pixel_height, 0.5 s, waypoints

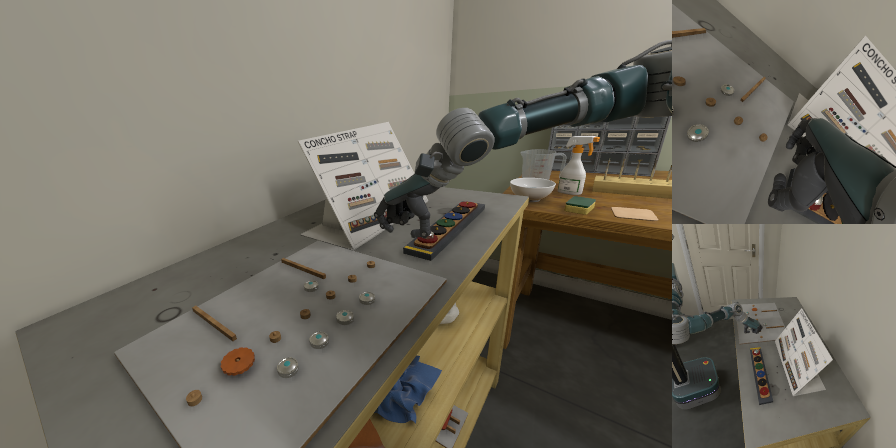R 113 270 576, 0 100 0, -76 0 65, 25, tips 16 20 106, 17 75 108, 6 44 74, -10 40 66, -21 39 59. Base. Camera 352, -3 37 93, 100 9 0

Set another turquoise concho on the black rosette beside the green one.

R366270067500499500501t500500500i500500500m500500500r500500500l500500500 B500500500
